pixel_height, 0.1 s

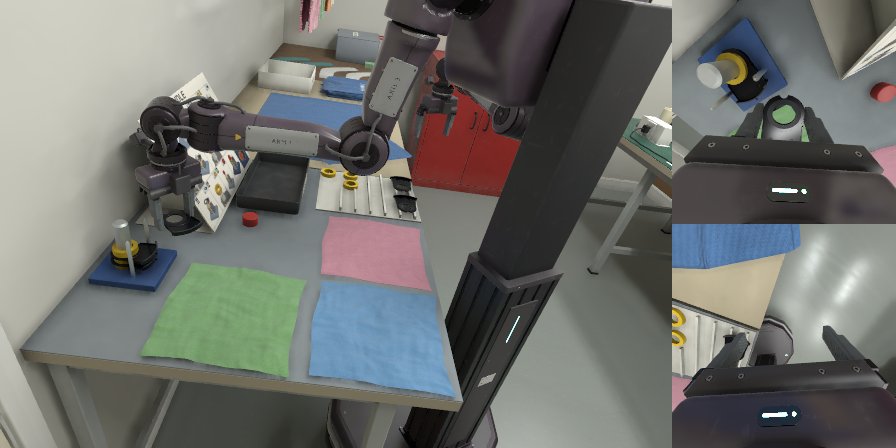R 376 458 1311, 0 100 0, 91 0 42, 110. L -271 493 714, 0 100 0, 64 0 77, 57. Base. Camera 606, 7 55 84, 99 -12 0

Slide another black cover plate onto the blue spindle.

R431132148500500500500 L165218119500482500490 B500500500
